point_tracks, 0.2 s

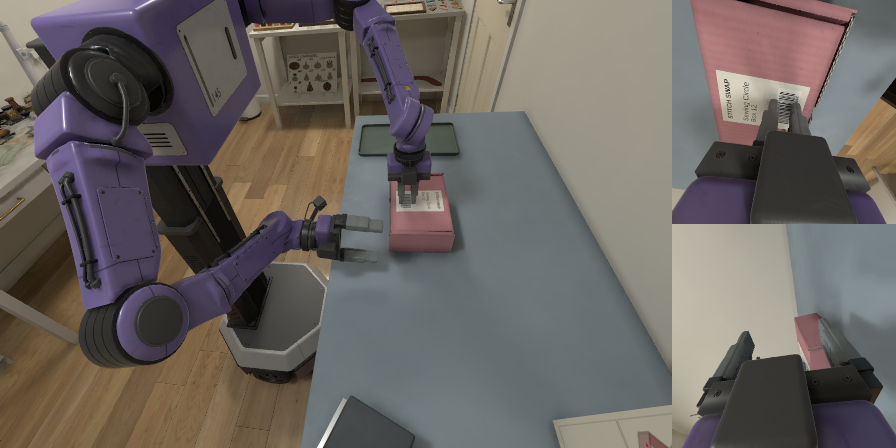R 82 39 656, 99 10 -8, -1 66 75, 94. L 180 -68 780, 13 67 73, -98 0 18, 19. Base. Camera 623, -10 -67 -73
0: (317.7, 235.4, 0.665)
1: (376.4, 223.5, 0.613)
2: (370.8, 256.9, 0.699)
10: (408.1, 156.9, 0.693)
11: (398.4, 196.4, 0.784)
12: (414.3, 196.1, 0.777)
base: (0.000, 0.000, 0.000)

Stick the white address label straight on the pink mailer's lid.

0: (317.0, 240.8, 0.654)
1: (376.6, 229.4, 0.601)
2: (371.1, 262.7, 0.686)
10: (408.2, 159.7, 0.698)
11: (398.4, 198.6, 0.789)
12: (414.2, 198.4, 0.782)
